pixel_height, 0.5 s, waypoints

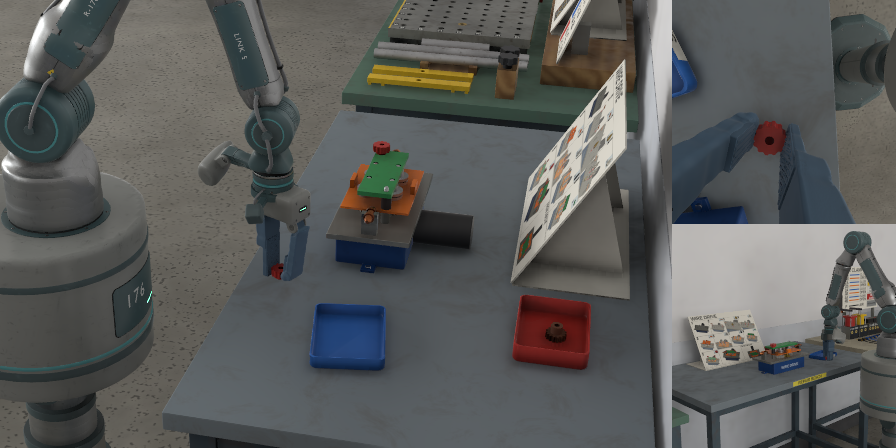R -84 900 1571, 0 100 0, -79 0 62, 26. Base. Camera 941, 1 46 89, 100 -2 0

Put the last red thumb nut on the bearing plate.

R305228099499434500474 B500500500
